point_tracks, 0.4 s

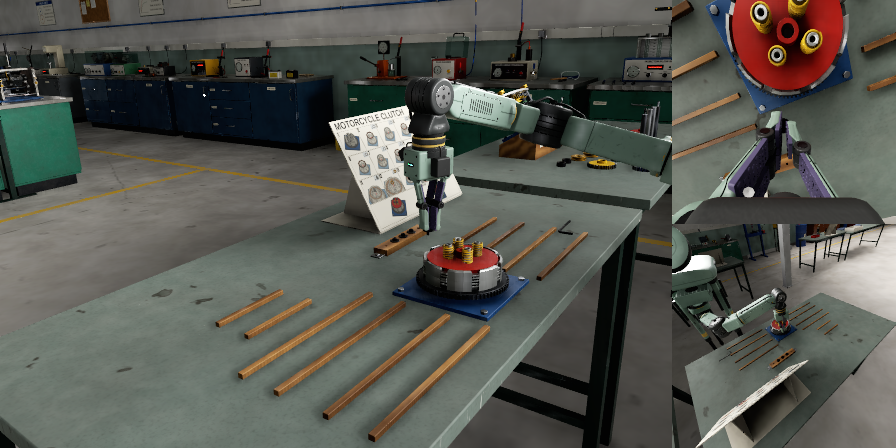R 184 -6 1145, 4 95 32, -87 19 -46, 4. Base. Camera 468, -4 -95 -31
0: (427.4, 161.0, 1.107)
1: (431.5, 218.7, 1.150)
2: (421.8, 221.0, 1.139)
base: (0.000, 0.000, 0.000)

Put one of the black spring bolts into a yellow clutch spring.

0: (447.6, 155.0, 1.056)
1: (447.2, 215.2, 1.103)
2: (445.2, 218.3, 1.085)
